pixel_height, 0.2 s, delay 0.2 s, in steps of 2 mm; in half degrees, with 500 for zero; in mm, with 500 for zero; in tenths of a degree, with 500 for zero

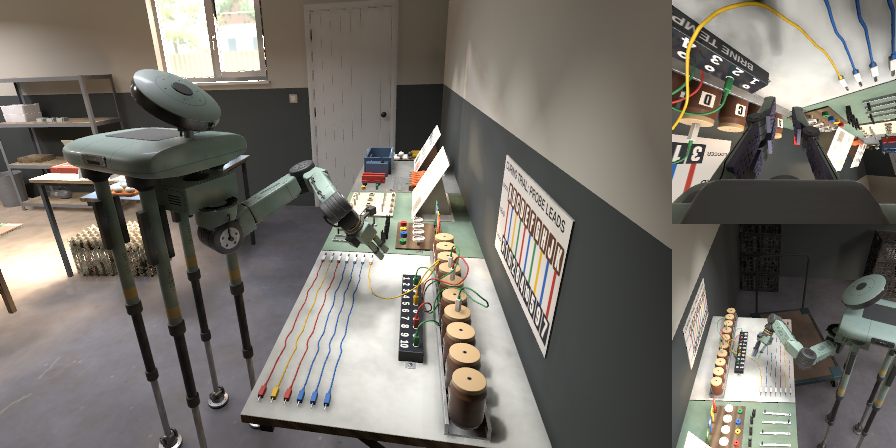R 115 545 1114, 52 75 41, -63 0 78, 20. Base. Camera 1501, -1 38 93, 100 3 0

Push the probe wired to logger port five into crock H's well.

R373242473485472515500 B500500500
